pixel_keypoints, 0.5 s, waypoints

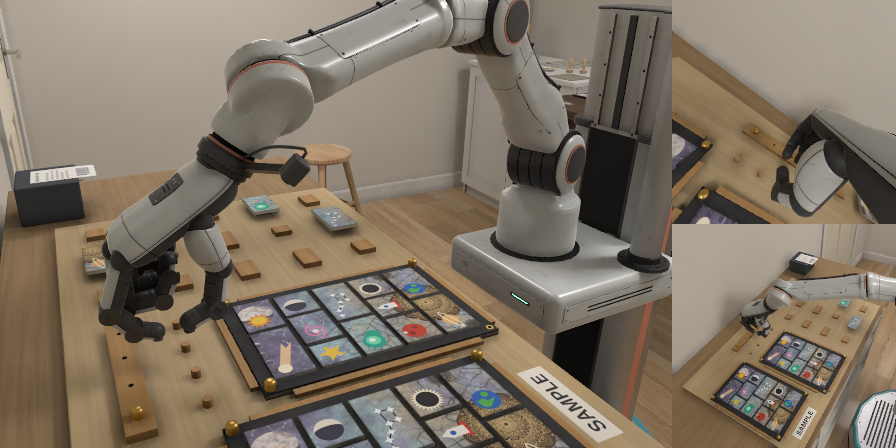R -181 124 686, 1 92 40, -91 17 -37, 4, tips 24 48 155, 25 85 157, 9 62 105, -14 58 93, -30 55 84. Base. Camera 442, 0 -92 -39

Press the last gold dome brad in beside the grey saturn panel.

R285570389312724395291732396t500500500i500500500m500500500r500500500l500500500 B500500500
